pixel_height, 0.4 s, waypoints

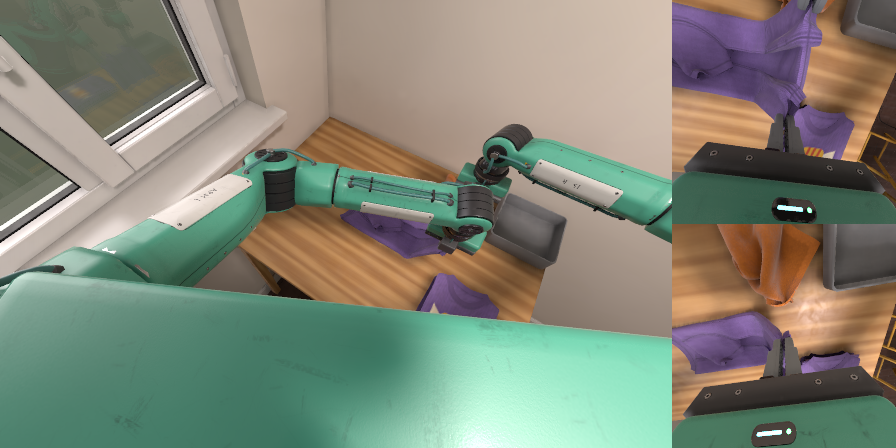R 357 605 402, -1 100 -7, 84 -3 -54, 5. L 274 608 283, 14 98 10, 84 -6 -55, 4. Base. Head 6 60. Camera 765, 0 87 50, 100 0 0

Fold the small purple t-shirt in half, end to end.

R448193178499500497501 L427232175497500496502 B500500500
